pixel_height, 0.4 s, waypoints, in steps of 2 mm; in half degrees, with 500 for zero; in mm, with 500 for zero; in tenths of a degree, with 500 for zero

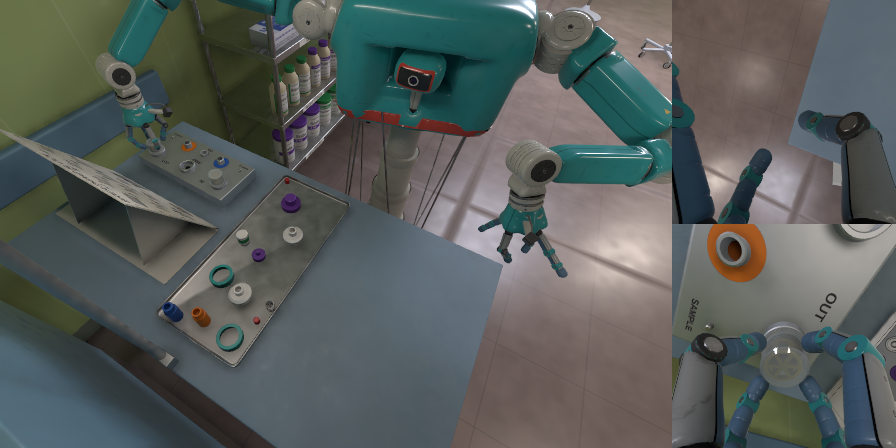R -529 645 769, 0 100 -1, -76 -1 -65, 43, tips 0 -28 123, 28 0 123, 0 28 123, -28 0 123. L 415 585 361, 22 92 -33, -88 4 -48, 36, tips 0 25 124, 96 0 108, 0 -24 123, -96 0 108. Base. Camera 1578, 3 81 59, 100 -3 0

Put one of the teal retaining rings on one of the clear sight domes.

R151139469500500500507t500497500i504500500m500503500r496500500 L516252496500500500501i499500500m500499500 B500500500
